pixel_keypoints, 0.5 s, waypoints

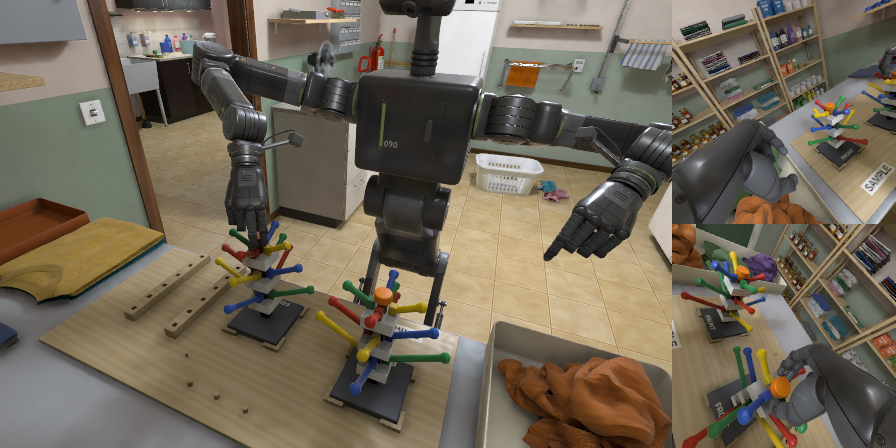R -157 21 744, -2 86 51, 15 50 -85, 34, tips 15 22 124, 24 71 125, 6 72 125, -10 41 65, -22 39 60. L 358 44 597, -43 77 47, 60 -14 78, 18, tips 15 -24 124, 16 -70 125, 6 -44 74, -10 -40 66, -22 -39 60. Base. Camera 644, 2 -86 -50

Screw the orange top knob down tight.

R416434499412507488432523508t499501500i500500500m500499500r500499501l500500499 L772451500716535497713541503t500500500i500500500m500500500r500500500l501500499 B500500500
